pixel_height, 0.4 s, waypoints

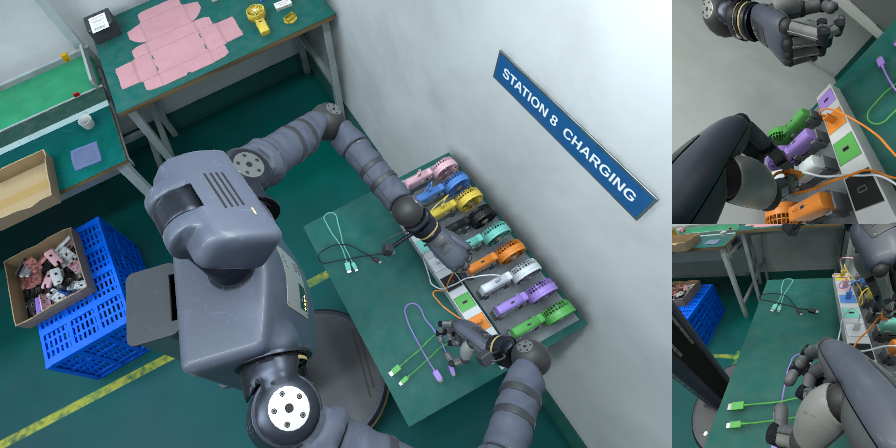R 108 1078 197, -60 76 -25, -29 9 95, 11, tips 17 28 107, 17 65 108, 7 43 74, -10 41 66, -22 39 60. L 174 1070 404, 42 90 5, -54 21 81, 0, tips 16 -39 124, 17 -56 126, 6 -44 63, -10 -43 56, -22 -42 51. Base. Camera 1224, -12 88 45, 99 14 0

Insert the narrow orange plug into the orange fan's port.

R441349146500500500501t500500500i500500500m500501499r500500499l500500500 L480255141505516528501t501491497i501510496m500500499r500500500l501500500 B500500500
